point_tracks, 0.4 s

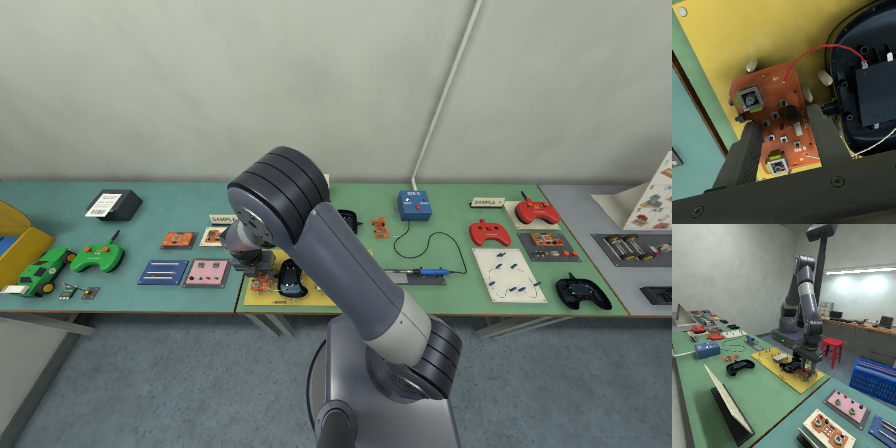R -239 165 737, 1 59 81, 100 0 -2, 43. Base. Head 0 54. Camera 740, 0 -58 -81
0: (250.8, 256.0, 0.640)
1: (252.7, 273.1, 0.737)
2: (271.9, 273.3, 0.736)
base: (0.000, 0.000, 0.000)
head: (0.002, 0.951)

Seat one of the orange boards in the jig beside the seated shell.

0: (251.3, 256.4, 0.642)
1: (253.6, 273.4, 0.740)
2: (271.6, 273.5, 0.739)
head: (0.004, 0.949)
